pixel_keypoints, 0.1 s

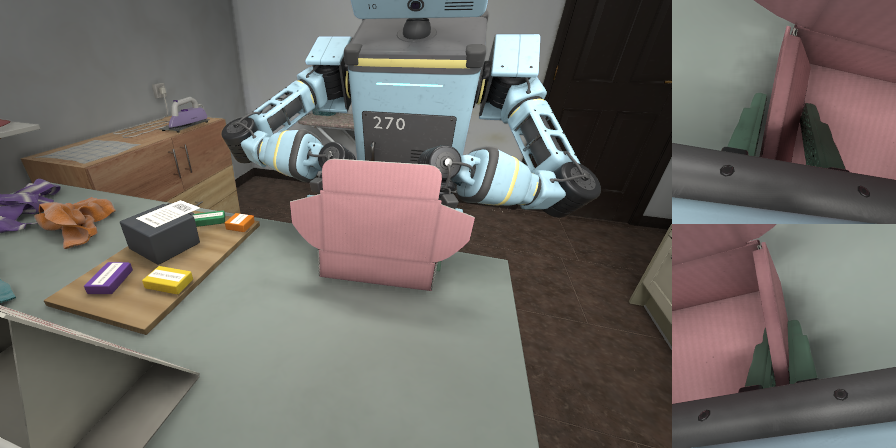R -20 62 760, -12 99 -9, -98 -10 18, 9. L 191 83 717, -9 99 10, -98 -11 19, 34. Base. Camera 1305, -1 -87 -49

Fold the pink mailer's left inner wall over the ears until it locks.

R496468508495547510486545509 L599472494586556490598558498 B500500500
